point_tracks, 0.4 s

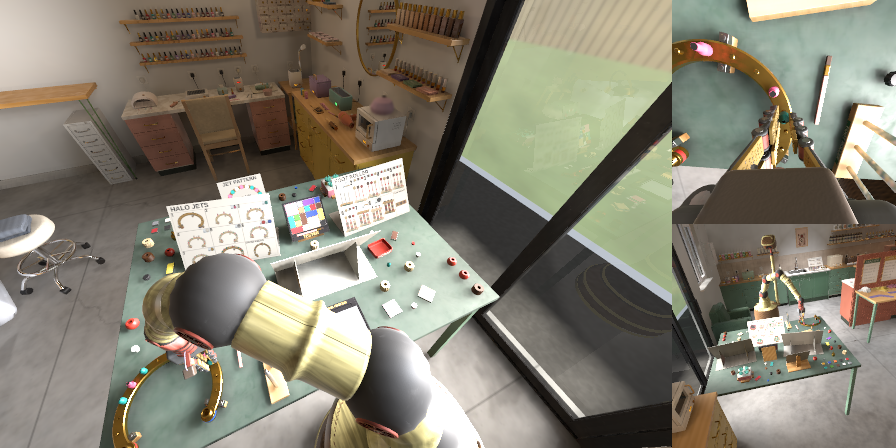R -406 437 783, 0 70 72, 85 -37 37, 15. Base. Camera 949, 1 -70 -72
0: (192.0, 347.4, 0.697)
1: (201.8, 363.2, 0.777)
2: (213.2, 356.8, 0.789)
base: (0.000, 0.000, 0.000)

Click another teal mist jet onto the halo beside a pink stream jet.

0: (195.0, 349.8, 0.710)
1: (206.6, 363.6, 0.793)
2: (213.0, 360.0, 0.800)
